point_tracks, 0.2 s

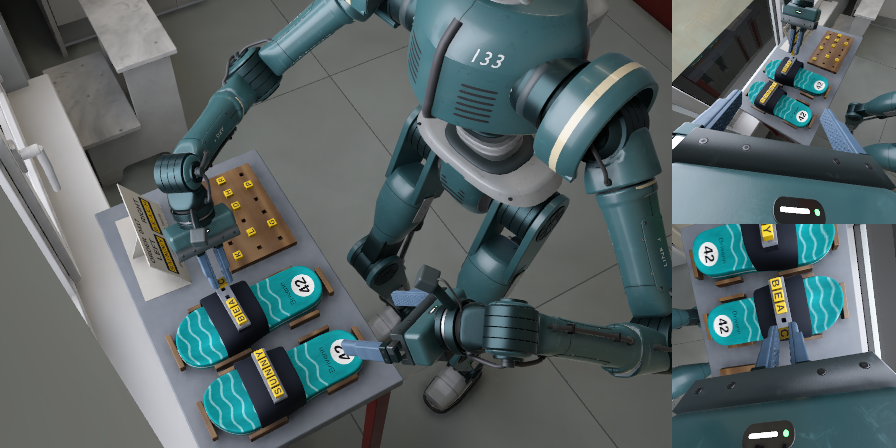R -199 93 1228, 23 83 51, -86 42 -30, 14. L 56 135 980, -71 5 70, 60 -47 64, 110. Base. Camera 1179, 1 -56 -83
0: (196.2, 219.0, 1.167)
1: (228.2, 272.7, 1.233)
2: (210.2, 281.5, 1.223)
10: (447.6, 325.3, 0.896)
11: (401.8, 295.6, 1.022)
12: (348.1, 348.8, 0.938)
base: (0.000, 0.000, 0.000)

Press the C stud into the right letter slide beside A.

0: (200.4, 226.2, 1.165)
1: (228.5, 281.5, 1.229)
2: (217.9, 286.7, 1.223)
10: (447.5, 325.5, 0.895)
11: (401.6, 295.8, 1.022)
12: (348.0, 349.0, 0.938)
